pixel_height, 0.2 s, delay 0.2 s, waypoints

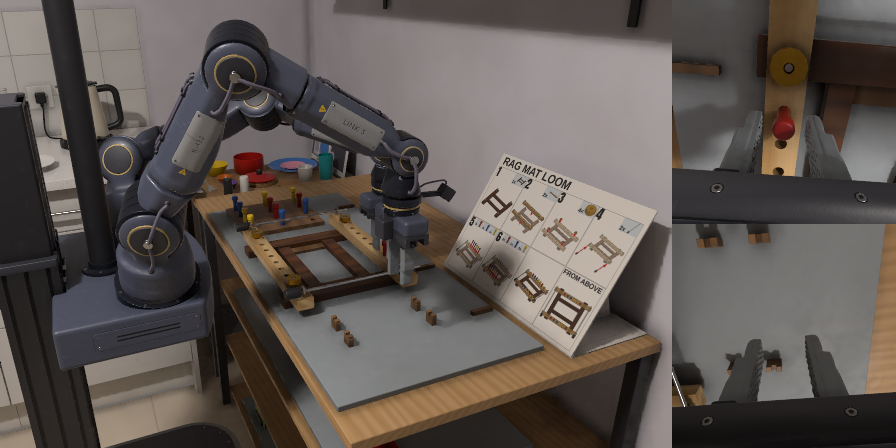R 109 492 964, 0 100 0, 41 0 -91, 35. L 106 555 1243, 0 100 0, -92 0 -40, 36. Base. Camera 645, -1 38 93, 100 1 0

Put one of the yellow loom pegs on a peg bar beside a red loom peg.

R399271153 L374226116500498500500 B501500500
